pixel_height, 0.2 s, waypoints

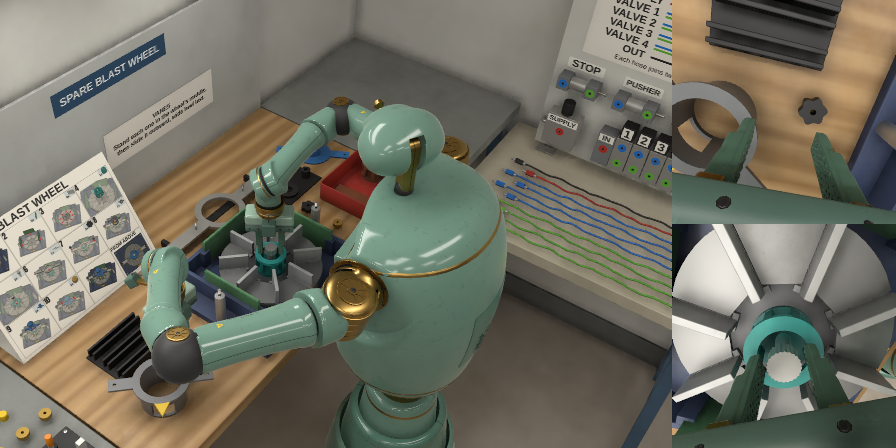R -88 1354 1345, 2 100 -1, 100 -2 0, 38. L -278 1347 1069, -1 100 1, 57 -1 82, 54. Base. Camera 1438, 3 69 73, 100 -5 0

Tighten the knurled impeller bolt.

R270247084500438501500 L173333091 B500500500
